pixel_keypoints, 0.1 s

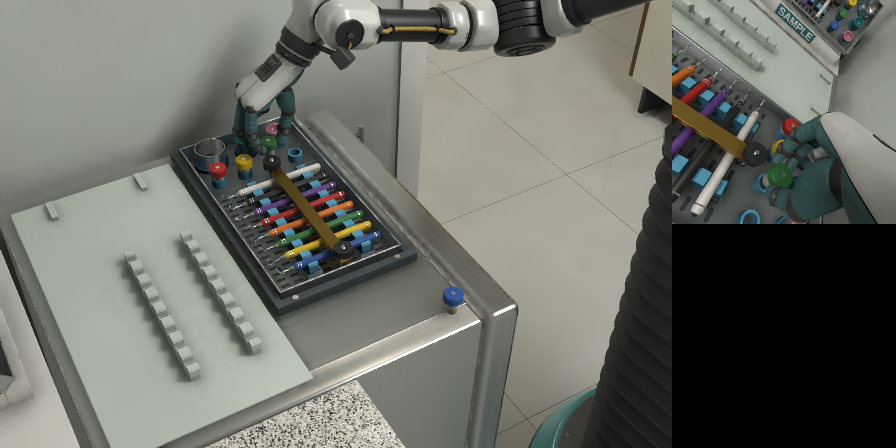R -104 -128 1413, 1 75 66, -88 32 -35, 18, tips 15 30 124, 24 62 125, 6 63 125, -11 43 56, -22 42 51. Base. Camera 901, -1 -75 -67

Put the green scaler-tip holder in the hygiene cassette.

R428277500439372498426379502t501513496i499494498m500494498r500500500l501499501 B500500500
